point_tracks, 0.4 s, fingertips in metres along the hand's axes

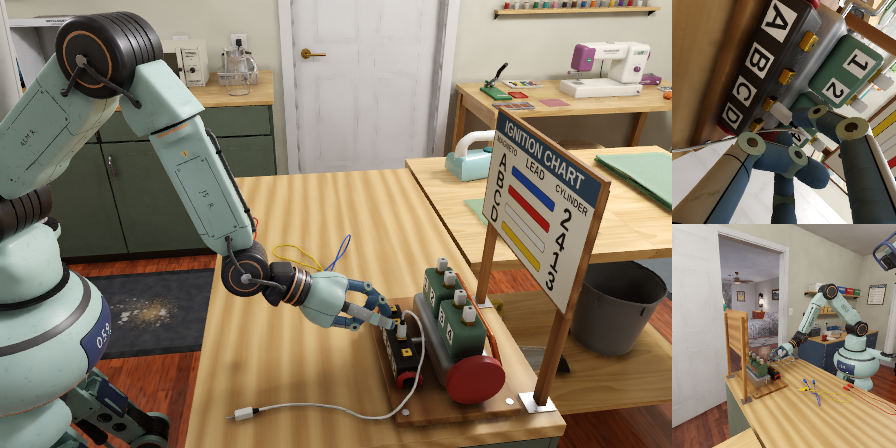R 79 164 829, 87 39 30, 48 -79 -37, 26, tips 0 28 103, 15 9 146, -15 8 146. Base. Camera 1514, -1 -87 -50
0: (319.1, 295.3, 0.793)
1: (374.4, 329.4, 0.837)
2: (388.4, 309.8, 0.820)
3 thumb: (0.000, 0.028, 0.103)
4 index: (0.015, 0.009, 0.146)
5 middle: (-0.015, 0.008, 0.146)
base: (0.000, 0.000, 0.000)

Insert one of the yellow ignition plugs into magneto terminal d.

0: (303.1, 270.3, 0.803)
1: (351.5, 312.1, 0.851)
2: (364.7, 289.4, 0.853)
4 index: (0.016, 0.008, 0.147)
